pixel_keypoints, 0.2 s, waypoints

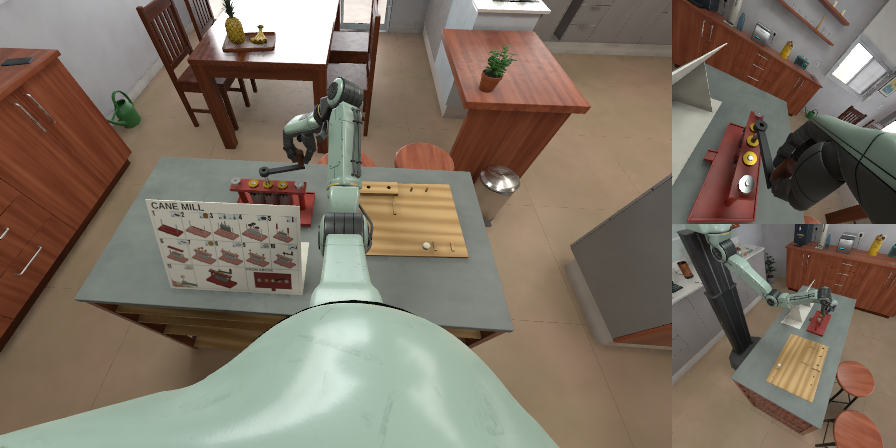R -110 -209 867, -6 57 82, -89 -40 21, 13, tips 19 39 148, 32 72 149, 8 70 150, -13 52 67. Base. Head 11 56. Camera 848, 0 -56 -83

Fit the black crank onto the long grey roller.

R462350501467401502462398499t505524492i496481492m500490496r500500500 B500500500
